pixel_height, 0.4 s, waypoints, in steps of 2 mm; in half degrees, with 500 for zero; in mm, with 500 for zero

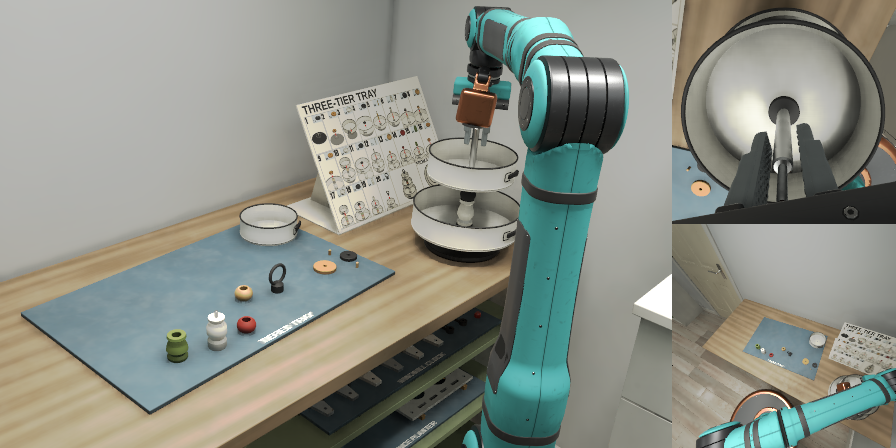R 309 499 1466, 0 100 0, 97 0 -22, 23. Camera 1497, 2 43 90, 100 -4 0

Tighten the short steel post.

R474138499500500500477
